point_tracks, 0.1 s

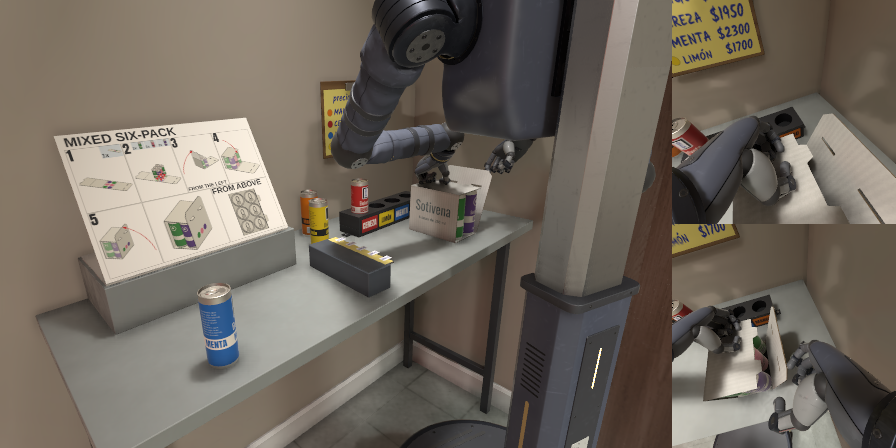R 462 -150 1216, -49 85 -18, -21 9 97, 29, tips 16 16 107, 16 77 108, 6 44 74, -10 40 67, -21 39 60. L 314 -124 1272, 38 72 58, 65 24 -72, 6, tips 17 -32 106, 18 -62 108, 7 -43 74, -10 -40 66, -21 -39 60. Base. Camera 1254, -3 -94 -33
0: (508.5, 138.7, 1.237)
1: (496.8, 170.2, 1.192)
2: (487.1, 173.7, 1.239)
3: (0.016, 0.016, 0.107)
4: (0.016, 0.077, 0.108)
5: (0.006, 0.044, 0.074)
6: (-0.010, 0.040, 0.067)
7: (-0.021, 0.039, 0.060)
10: (427.1, 150.7, 1.203)
11: (440.5, 183.4, 1.263)
12: (433.5, 181.9, 1.282)
13: (0.017, -0.032, 0.106)
14: (0.018, -0.062, 0.108)
15: (0.007, -0.043, 0.074)
16: (-0.010, -0.040, 0.066)
17: (-0.021, -0.039, 0.060)
base: (0.000, 0.000, 0.000)

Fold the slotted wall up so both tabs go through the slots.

0: (505.2, 138.7, 1.219)
1: (494.1, 171.6, 1.174)
2: (482.3, 173.5, 1.221)
6: (-0.010, 0.040, 0.066)
10: (427.0, 151.5, 1.203)
11: (440.5, 184.2, 1.263)
12: (433.3, 182.7, 1.283)
13: (0.016, -0.032, 0.106)
14: (0.018, -0.062, 0.109)
15: (0.007, -0.044, 0.074)
17: (-0.021, -0.040, 0.060)
